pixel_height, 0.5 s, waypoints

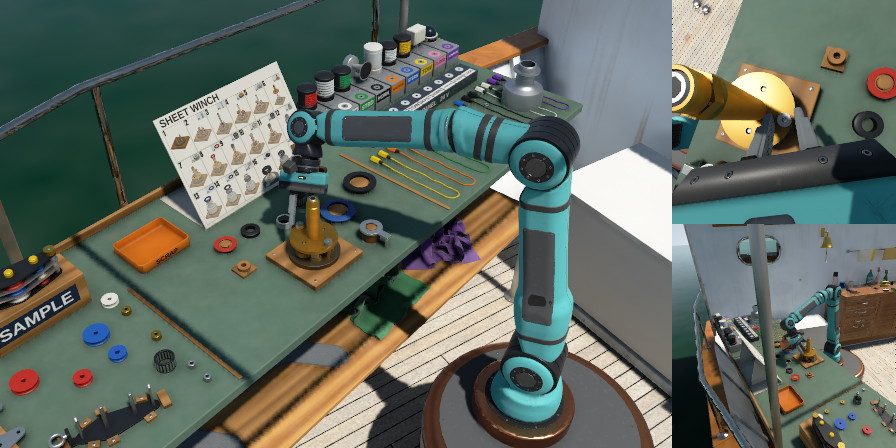R -90 1079 1304, -11 85 -52, -98 0 20, 28. Base. Camera 1168, 0 64 77, 100 0 0

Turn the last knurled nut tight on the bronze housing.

R298220090500391499500 B500500500
